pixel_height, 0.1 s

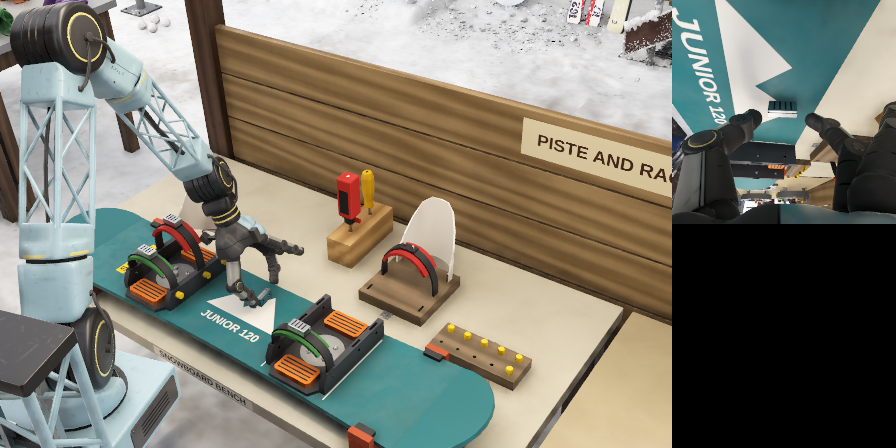R -235 1147 1389, 31 94 -15, 49 -3 87, 59, tips 0 -42 176, 30 125 157, 0 40 178, -30 123 159. Base. Camera 1239, -4 58 81, 100 6 0

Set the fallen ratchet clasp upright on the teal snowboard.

R261289083500501500499t500500500i500499500m500500500r500502498 B500500500
